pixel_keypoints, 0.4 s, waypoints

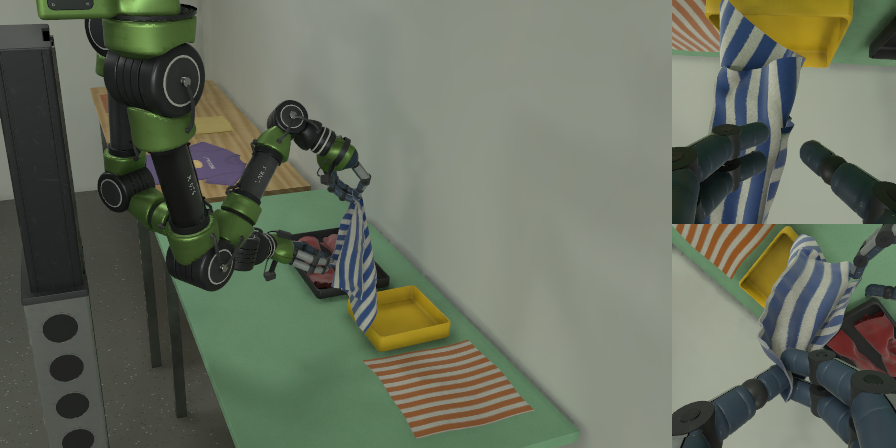R 42 -68 1602, 35 68 65, -91 9 40, 0, tips 0 -5 142, 12 6 145, -12 6 146. L -30 85 1713, 88 26 39, -27 -42 87, 22, tips 0 20 146, 12 -19 147, -12 -19 147. Base. Camera 1014, 3 -90 -43

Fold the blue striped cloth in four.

R499394500522453500514454500t500510495i500491496m500491496 L443535496487547496490558500t500500500i500501500m500500500 B500500500
